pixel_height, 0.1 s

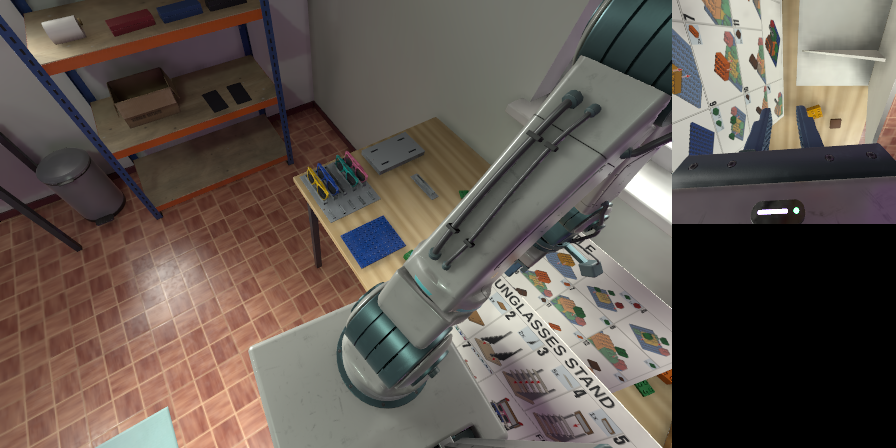R 397 654 310, 0 100 -1, -82 0 -58, 29. Base. Head -23 57. Camera 869, 0 84 54, 100 0 0

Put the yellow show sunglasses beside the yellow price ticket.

R491251209501501500500 B500500500 E500500
